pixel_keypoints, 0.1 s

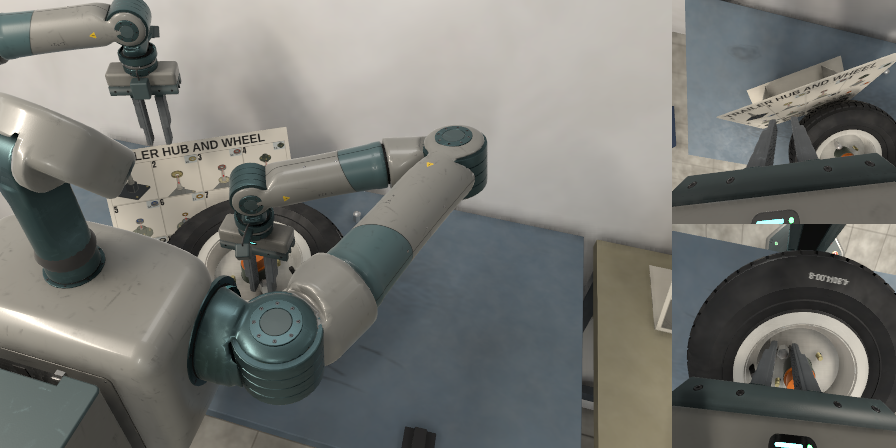R -144 122 1171, -1 70 72, -96 -20 18, 25. L -369 -182 1232, -1 69 72, 100 -4 5, 27. Base. Camera 1086, 1 -69 -72

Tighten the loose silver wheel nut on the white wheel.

R425530500441586508418595491 L311296500 B500500500
